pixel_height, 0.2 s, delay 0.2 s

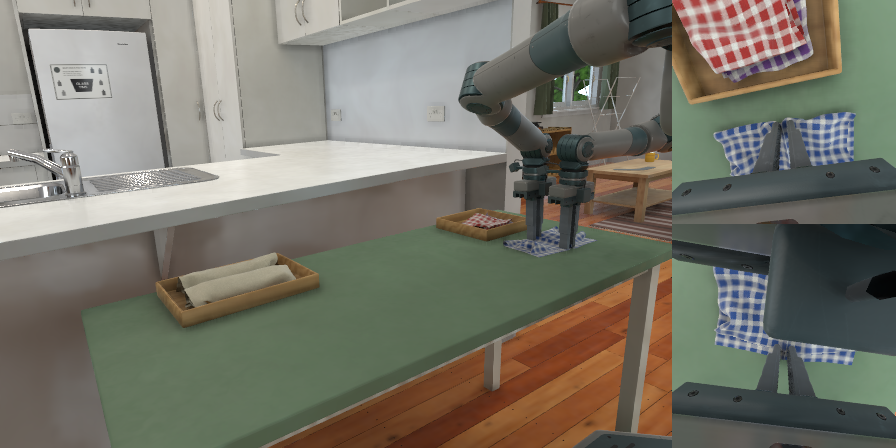R 615 399 1201, 0 100 0, 87 0 50, 13. L 563 399 1293, 2 100 -4, 87 0 49, 13. Base. Camera 413, -1 25 97, 100 5 0

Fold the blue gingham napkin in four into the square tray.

R566243012500500500496 L533235011500500500495 B500500500
